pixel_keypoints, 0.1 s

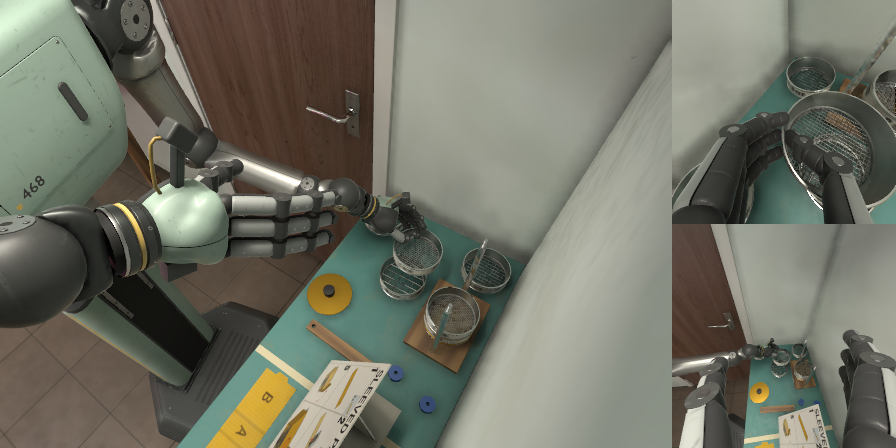R -69 -35 449, 64 -29 71, 75 42 -51, 126, tips 0 -75 145, 23 74 147, 0 74 147, -23 74 147. L 201 15 1041, 79 35 50, -8 87 -48, 0, tips 0 8 144, 23 -3 144, 0 -8 147, -23 -5 145. Base. Camera 988, -6 -58 -81

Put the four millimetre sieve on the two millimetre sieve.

R337498501 L535498469570530470570519470t500481489i500504499m500513494r500510495 B500500500
